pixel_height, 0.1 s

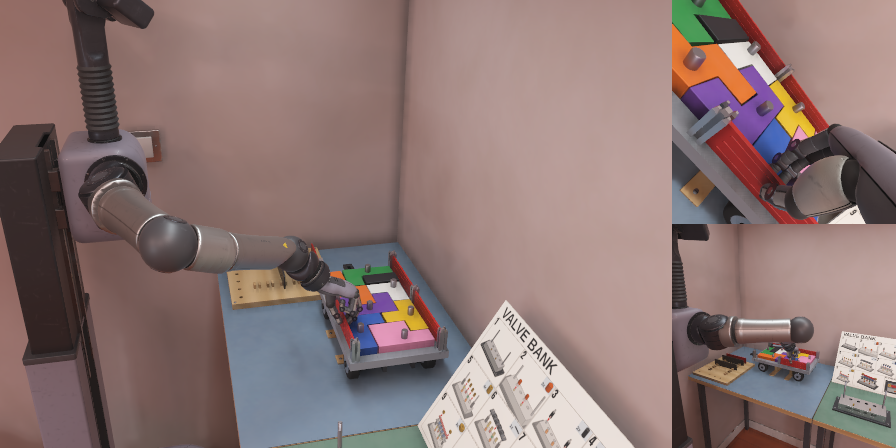R 22 766 1171, 8 100 -1, 97 -7 21, 4, tips 13 31 105, 21 48 106, 6 48 105, -8 37 47. Base. Camera 873, 0 42 91, 100 -1 0

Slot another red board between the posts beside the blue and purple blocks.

R343308128500500500514t500493500i500507500m500507500r500499503 B500500500
